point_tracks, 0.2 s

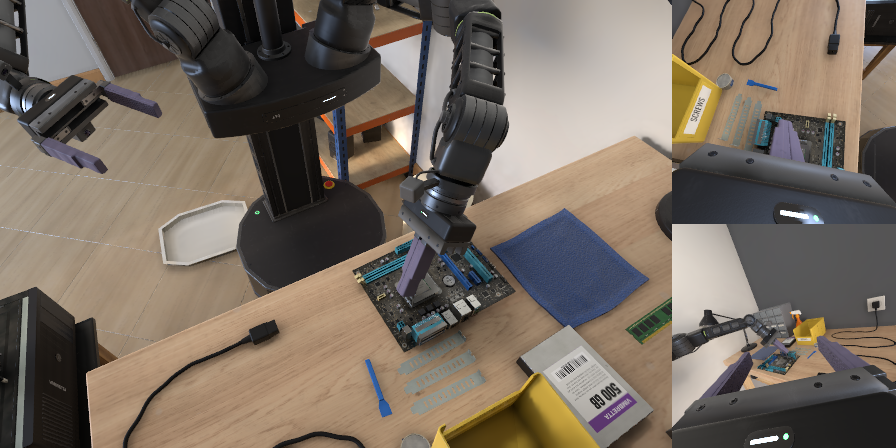R -307 -130 606, 90 35 -26, -44 77 -47, 110. L 112 99 654, -26 87 42, -39 -49 78, 0. Camera 656, -7 -62 -78
0: (64.0, 110.8, 0.638)
1: (152.7, 105.6, 0.637)
2: (92.1, 165.2, 0.575)
10: (434.2, 219.3, 0.604)
11: (403.2, 282.1, 0.662)
12: (409.8, 289.9, 0.646)

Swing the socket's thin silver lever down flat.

0: (64.0, 110.9, 0.638)
1: (152.7, 105.7, 0.637)
2: (92.0, 165.2, 0.575)
10: (442.8, 218.1, 0.613)
11: (411.4, 280.1, 0.671)
12: (418.2, 287.8, 0.655)
